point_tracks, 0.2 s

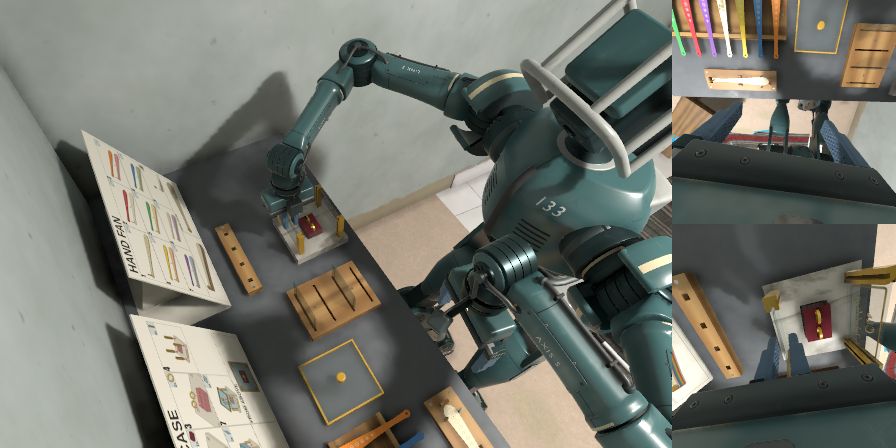R -112 -6 1119, -4 59 81, 87 -38 32, 15. L 203 173 748, -4 59 81, -32 -77 55, 110. Base. Camera 1768, 4 -59 -81
0: (286.3, 188.1, 1.022)
1: (282.2, 223.2, 1.113)
2: (295.2, 217.8, 1.124)
10: (482.6, 295.6, 0.652)
11: (442.7, 295.5, 0.784)
12: (480.3, 367.9, 0.713)
base: (0.000, 0.000, 0.000)

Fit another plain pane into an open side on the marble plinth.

0: (286.2, 184.5, 1.011)
1: (280.7, 220.8, 1.101)
2: (296.4, 214.2, 1.114)
